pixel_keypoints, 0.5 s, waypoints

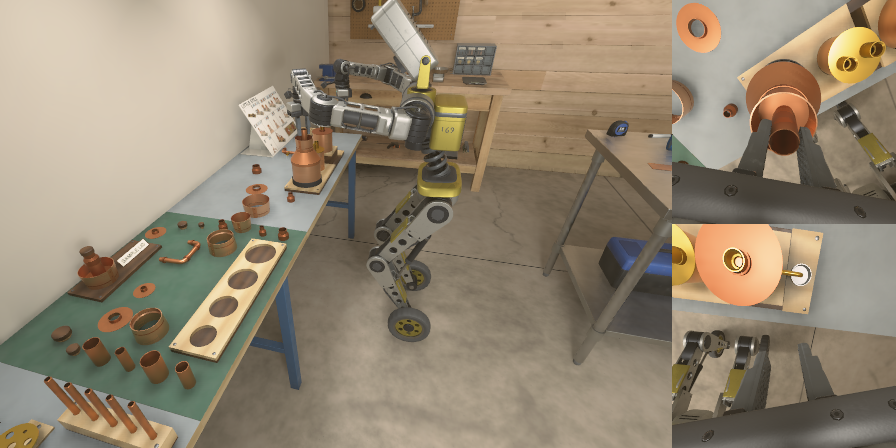R 30 -534 1632, 2 82 57, -10 -57 82, 31. L -134 -381 1389, 2 82 57, 86 -30 41, 28. Base. Camera 720, -2 -82 -57

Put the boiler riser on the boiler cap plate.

R505296500 L465322506471364503464367508 B500500500
